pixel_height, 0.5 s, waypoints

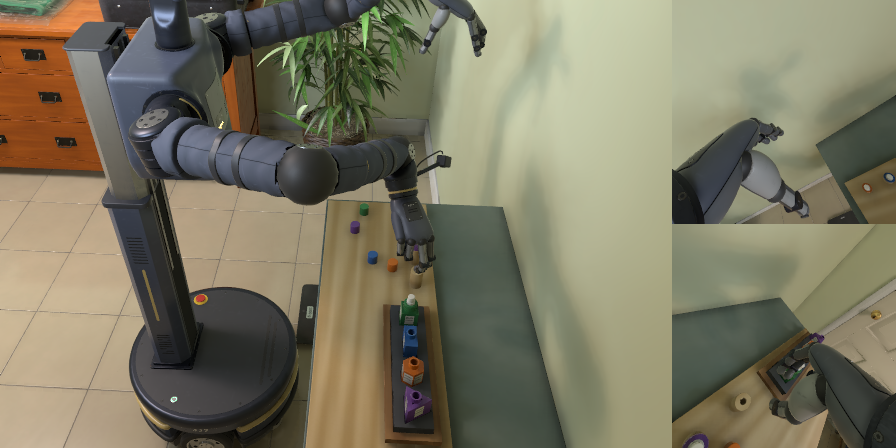R 180 844 848, 0 100 0, 33 0 -94, 37, tips 15 21 125, 24 73 125, 7 73 126, -10 40 66, -21 39 60. L 257 534 1175, 0 100 0, -100 0 3, 96, tips 15 12 123, 21 -106 124, 4 -106 125, -13 -107 122, -28 -104 102. Base. Camera 985, 1 66 75, 100 -2 0

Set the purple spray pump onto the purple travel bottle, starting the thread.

R417238131500403500499t500500500i500500500m500500500r500500500l500500500 L450049450 B500500500
